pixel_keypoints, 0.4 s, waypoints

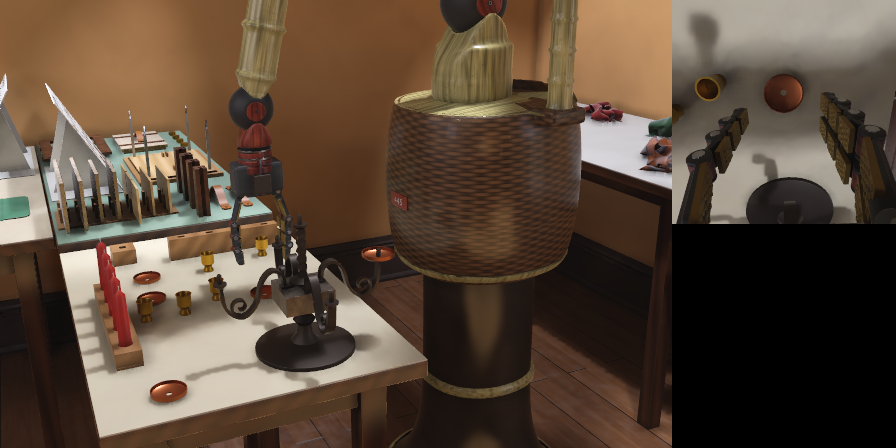R -143 52 1499, 4 95 32, 93 -15 33, 75. Base. Camera 1378, -3 -95 -32

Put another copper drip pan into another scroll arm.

R423495514404588514450576514 B500500500
